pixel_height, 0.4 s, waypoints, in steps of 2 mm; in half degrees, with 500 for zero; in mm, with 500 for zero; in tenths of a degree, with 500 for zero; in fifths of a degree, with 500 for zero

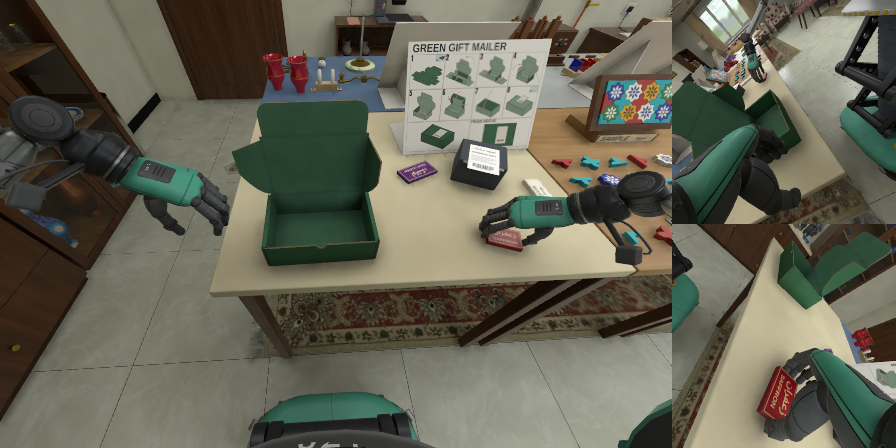R 396 465 340, 5 98 20, -95 -1 30, 70, tips 14 6 125, 20 91 125, 4 91 125, -13 87 122, -27 84 111. L -245 356 278, -1 100 -1, -100 -1 -9, 51, tips 14 -14 124, 21 -80 125, 4 -80 125, -12 -81 122, -27 -82 109. Base. Head -3 43. Camera 1280, 1 78 63, 100 -1 0

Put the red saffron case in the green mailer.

R518223432499500499485t501516499i501490500m500493499r500498500l499503499 L198227462500500500501t500500500i500500500m500501500r500500500l500500500 B500500500 E501500
